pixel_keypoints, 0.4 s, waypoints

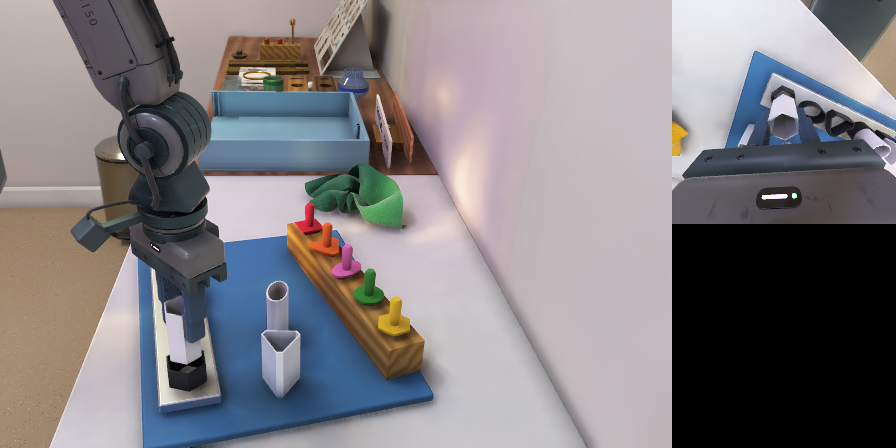R -172 109 708, -4 87 48, -72 -36 59, 35. Base. Camera 552, 3 -88 -48

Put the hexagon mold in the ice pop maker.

R342544520364691521338661516 B500500500
